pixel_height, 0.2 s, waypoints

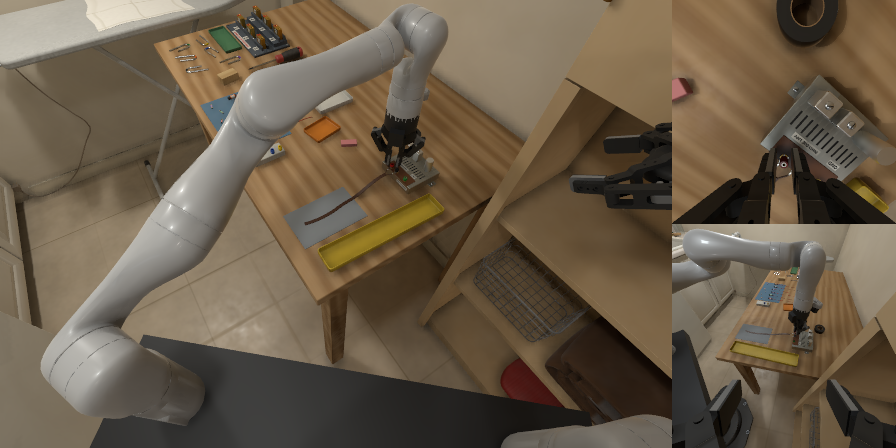R 333 312 305, -51 62 60, 73 -5 68, 85. L 147 617 625, 0 100 0, 95 0 -31, 16. Camera 674, 0 83 56, 100 0 0

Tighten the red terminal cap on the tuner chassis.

L393156058500479500500
